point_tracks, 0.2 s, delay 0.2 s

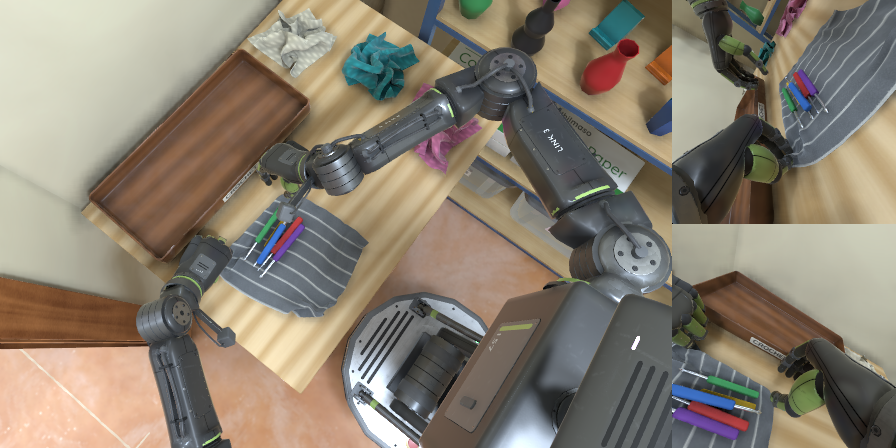R -112 -75 903, -14 34 93, -76 -64 12, 30, tips 15 25 124, 21 69 126, 4 69 125, -12 70 122, -27 72 109. L -241 71 921, -22 1 98, -54 83 -13, 0, tips 16 -42 123, 22 -55 125, 4 -54 125, -13 -50 122, -28 -52 110. Base. Camera 933, 1 -25 -97
0: (279.6, 156.3, 0.791)
1: (287.5, 192.9, 0.900)
2: (268.7, 177.1, 0.906)
3: (0.015, 0.025, 0.124)
4: (0.021, 0.069, 0.126)
5: (0.004, 0.069, 0.125)
6: (-0.012, 0.070, 0.122)
7: (-0.027, 0.072, 0.109)
10: (212.7, 263.2, 0.804)
11: (212.3, 262.6, 0.920)
12: (218.1, 254.3, 0.923)
13: (0.016, -0.042, 0.123)
14: (0.022, -0.055, 0.125)
15: (0.004, -0.054, 0.125)
16: (-0.013, -0.050, 0.122)
17: (-0.028, -0.052, 0.110)
base: (0.000, 0.000, 0.000)

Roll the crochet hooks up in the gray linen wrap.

0: (283.3, 159.8, 0.820)
1: (289.0, 196.5, 0.927)
2: (273.7, 179.8, 0.935)
4: (0.021, 0.068, 0.126)
6: (-0.012, 0.069, 0.122)
7: (-0.028, 0.071, 0.109)
10: (212.7, 263.2, 0.804)
11: (212.2, 262.7, 0.920)
12: (218.0, 254.2, 0.923)
13: (0.016, -0.050, 0.119)
14: (0.021, -0.048, 0.122)
15: (0.004, -0.051, 0.124)
17: (-0.028, -0.051, 0.110)
